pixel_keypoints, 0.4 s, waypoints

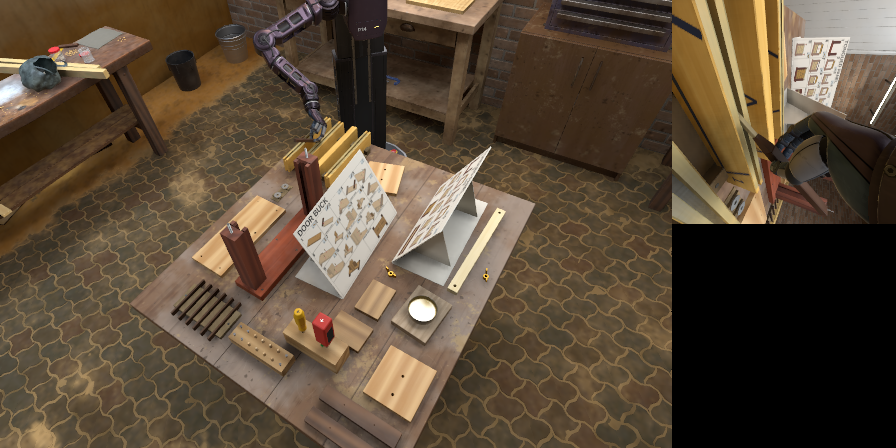R -91 -349 1750, -37 92 11, 83 38 -42, 9, tips 13 29 104, 20 51 105, 5 51 105, -8 35 48, -16 30 49. Base. Camera 1232, -8 -64 -77

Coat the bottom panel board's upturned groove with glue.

R497319518484359517488361520t502516494i499492497m500492497r500500500l501500500 B500500500
